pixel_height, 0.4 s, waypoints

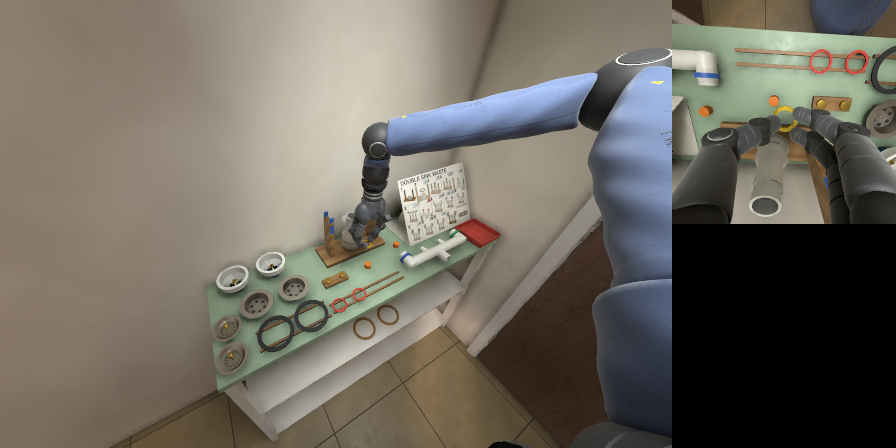R 111 545 601, -1 100 0, -88 -1 -47, 12, tips 0 -15 176, 15 20 178, -15 19 177. Base. Head -8 38. Camera 715, 0 62 79, 100 0 0

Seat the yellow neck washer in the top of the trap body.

R356214221500500499499t500501500i500499499m500499500 B500500500 E501500
